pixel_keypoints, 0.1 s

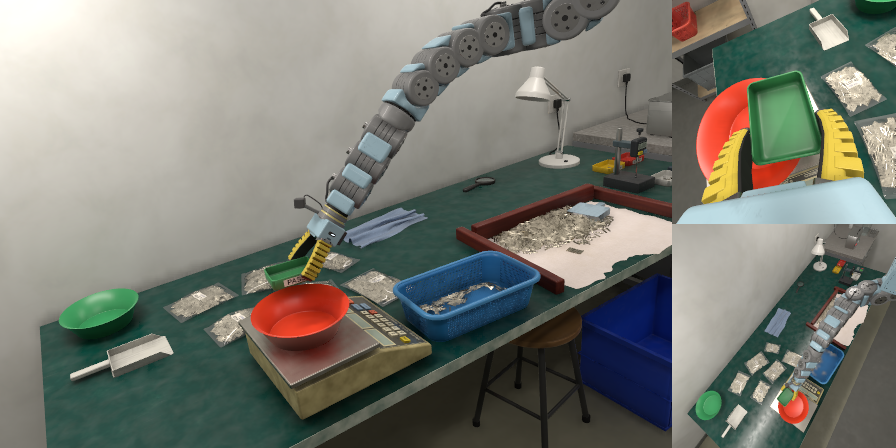R -83 105 1193, -54 84 5, -37 -29 88, 76. Base. Camera 1503, -13 -92 -37

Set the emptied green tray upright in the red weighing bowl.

R491501501469577504458556497 B462500500
